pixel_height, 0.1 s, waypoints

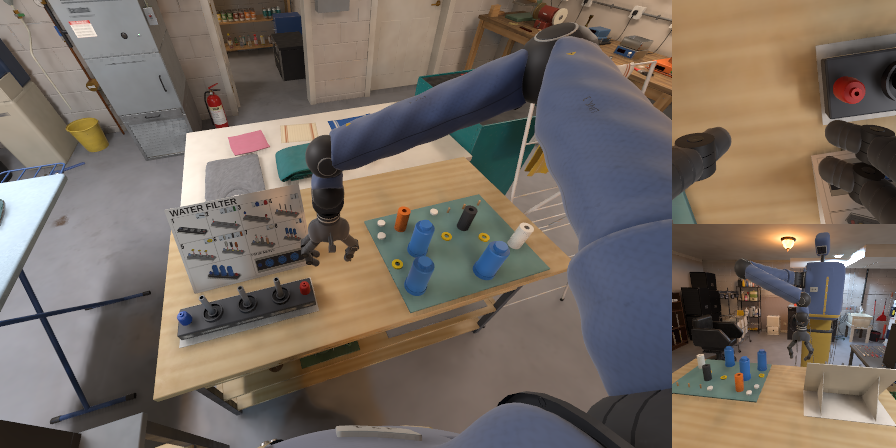R -21 710 500, 0 100 1, -100 0 -7, 73, tips 0 -55 177, 15 41 172, -15 39 169. Head -9 48. Camera 881, 0 74 67, 100 0 0

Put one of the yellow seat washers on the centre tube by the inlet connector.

R351251168500501500477t500518484i500493488m500496492 E503496
